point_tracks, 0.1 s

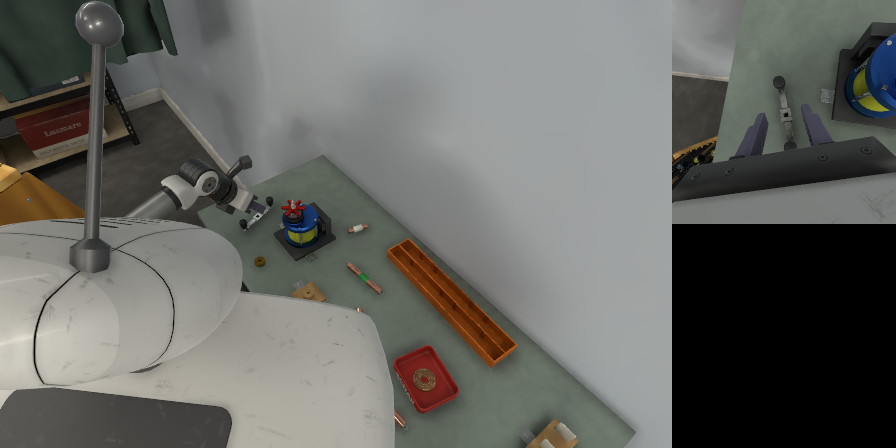R -219 -50 1079, 33 22 92, 83 40 -39, 48. Camera 826, -1 -67 -74
0: (225.5, 190.6, 0.969)
1: (242.1, 199.0, 1.092)
2: (261.4, 208.9, 1.066)

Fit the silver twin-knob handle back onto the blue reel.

0: (225.5, 191.3, 0.970)
1: (242.1, 199.5, 1.094)
2: (261.3, 209.5, 1.068)
